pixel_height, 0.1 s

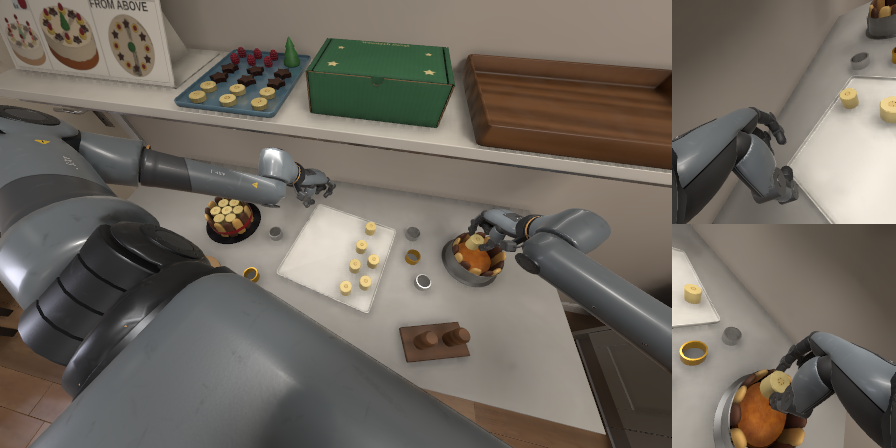R 393 531 312, 0 100 0, -8 0 100, 17, tips 17 22 124, 25 68 126, 6 44 72, -13 40 63. L -56 553 469, 0 100 -1, -71 0 -70, 19, tips 17 -22 108, 26 -71 109, 6 -44 75, -13 -40 67. Base. Head 30 56. Camera 660, 0 83 56, 100 0 0

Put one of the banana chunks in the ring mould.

R489240123500500500485t501503500i500497499m500500501r500500501 L318198106500500500501t500500500i500500500m500500499r500500499
